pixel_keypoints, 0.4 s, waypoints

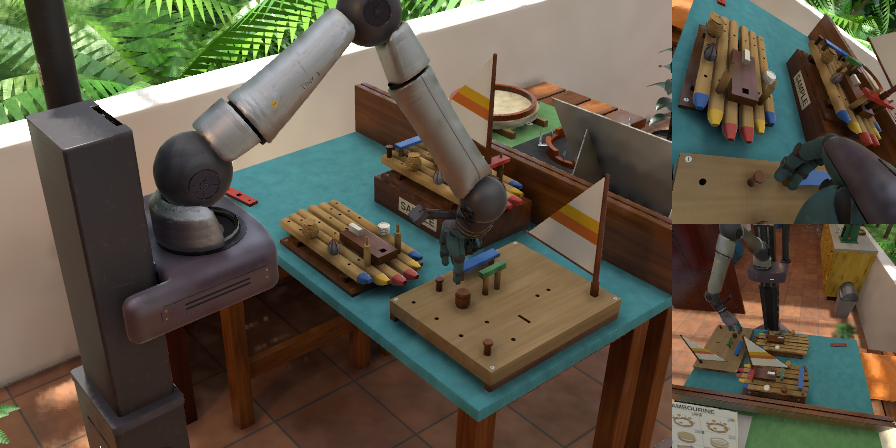R 218 82 1559, 3 86 51, -9 -51 86, 45, tips 15 17 124, 24 77 125, 6 78 125, -10 40 66, -21 39 59. Base. Camera 986, -3 -86 -50

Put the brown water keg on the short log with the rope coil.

R628522508629620506620587508t500500500i500500500m500500500r500500500l501500499
